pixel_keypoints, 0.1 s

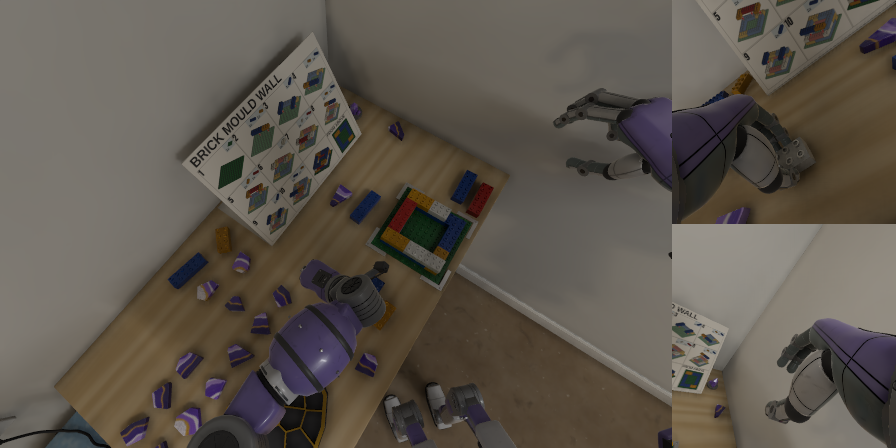R 330 -115 431, -23 -20 95, -36 -89 -27, 46, tips 15 16 124, 24 77 125, 7 78 125, -10 40 66. L -30 137 749, 2 36 93, 83 52 -22, 26, tips 16 -26 124, 23 -68 125, 6 -67 125, -10 -40 64. Base. Camera 769, -2 -35 -94

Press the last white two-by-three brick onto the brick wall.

R844367500738407499730343501t500500500i500499500m500500500r500500500 L483563467492585474482574470t503464485i498518494m499518492r500500497 B500500500
